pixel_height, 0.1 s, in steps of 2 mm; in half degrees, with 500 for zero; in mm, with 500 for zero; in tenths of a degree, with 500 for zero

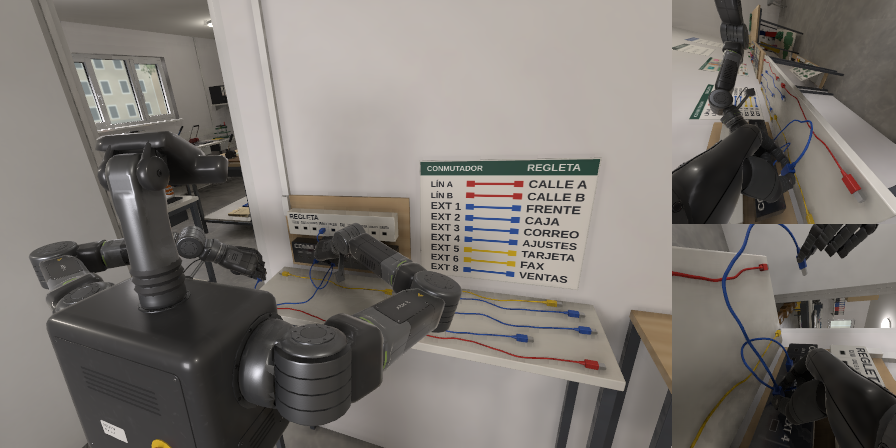R -60 519 996, 21 72 66, -94 -3 34, 0, tips 17 37 124, 16 59 126, 6 44 63, -10 42 56, -22 41 51. L -282 494 898, 25 77 59, -92 0 39, 2, tips 15 -35 124, 16 -60 126, 7 -44 67, -10 -41 60, -21 -41 55. Base. Camera 1456, -4 36 93, 99 10 0

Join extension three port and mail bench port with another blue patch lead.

R334260470503501499500t503535482i507466481m500500500r500500500l500500500 L258276481500500500498t501493498i500507498m500500500r500500499l501500500 B500500500
